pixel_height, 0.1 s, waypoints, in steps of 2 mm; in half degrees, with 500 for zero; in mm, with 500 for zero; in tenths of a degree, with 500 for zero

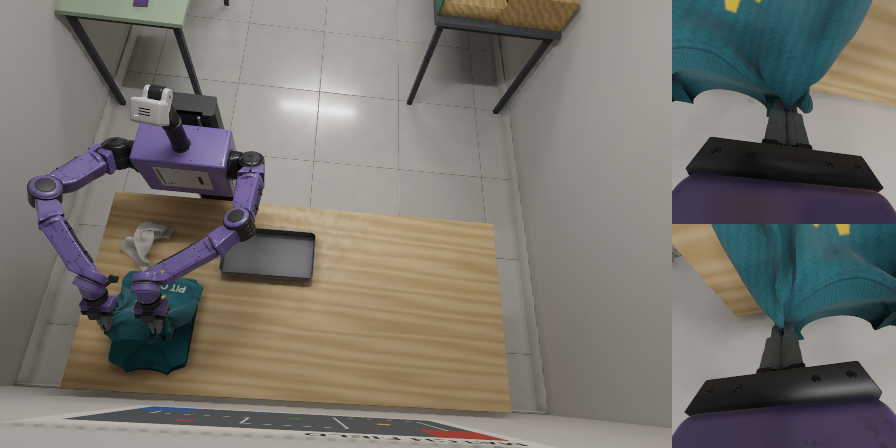R -628 1453 192, -3 86 -51, 100 0 -5, 4. L -463 1452 184, -2 86 -51, 100 0 -4, 5. Base. Camera 2479, 9 92 37, 100 -10 0

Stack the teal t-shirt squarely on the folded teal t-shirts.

R108336491498500500497 L158339491499500500495 B500500500
